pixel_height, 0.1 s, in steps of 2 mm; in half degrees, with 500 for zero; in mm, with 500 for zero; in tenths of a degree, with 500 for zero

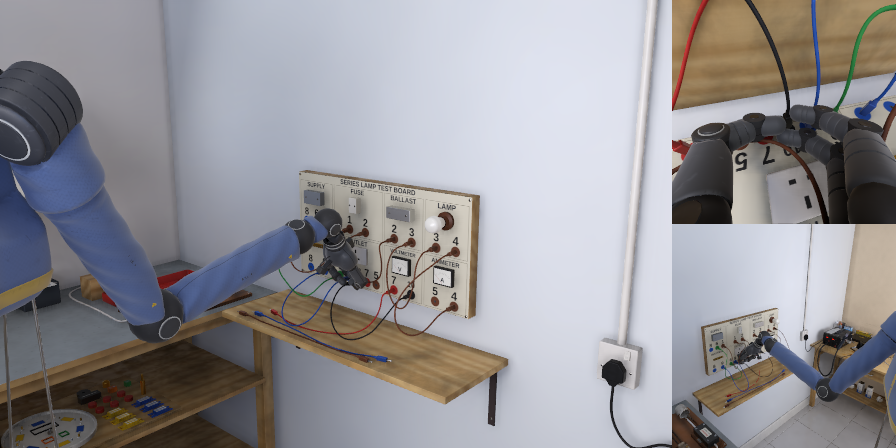R 35 641 1911, 24 80 54, -67 -27 69, 0, tips 0 -9 158, 15 16 163, -15 2 157. Base. Camera 1577, 0 24 97, 100 1 0

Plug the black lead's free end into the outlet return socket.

R351281469500500500500t500514490i500482489m500493496 B500500500
